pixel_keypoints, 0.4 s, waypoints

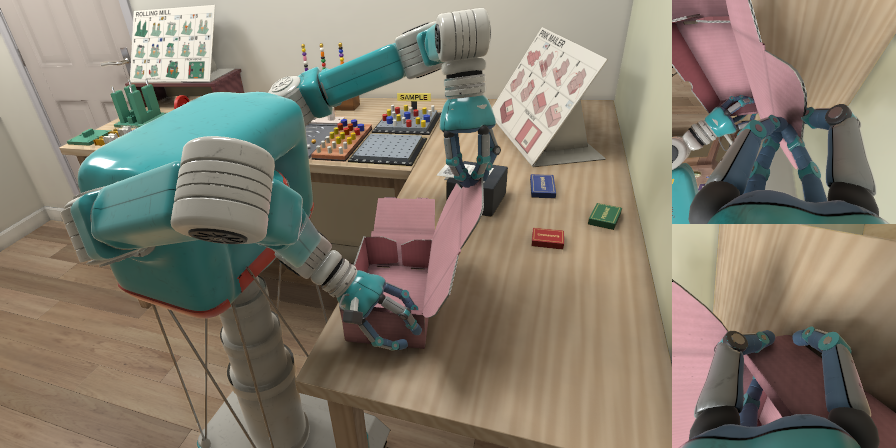R 115 172 788, 78 61 11, -37 30 88, 33, tips 0 -23 123, 22 0 123, 0 24 123, -22 0 123. L 212 -72 765, 13 96 26, 90 -22 39, 17, tips 0 24 121, 4 0 123, 0 -6 124, -3 0 122. Base. Camera 609, -11 -84 -52

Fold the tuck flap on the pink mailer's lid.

R512603513576665515566669498i500500500m500494499r500500500 L632318496639431495629436502t500482491i468500471m500536469r529500474 B500500500
